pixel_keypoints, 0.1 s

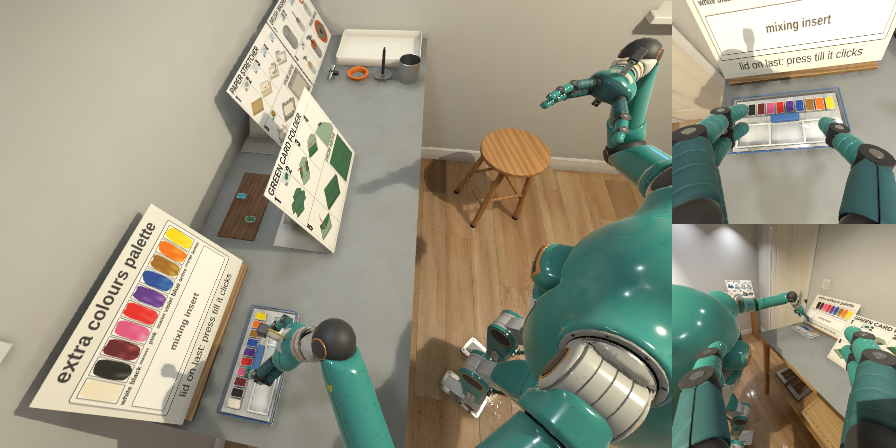R 504 -217 643, -71 66 -23, -70 -64 32, 126, tips 0 -75 146, 12 74 147, -12 74 147. L -154 267 672, -64 33 69, 28 -74 61, 78, tips 0 48 145, 12 -46 146, -12 -48 147. Base. Camera 847, -7 -53 -84

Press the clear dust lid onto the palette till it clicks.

R774292500 L460679481439649487419722479t500500500i500500500m500500500
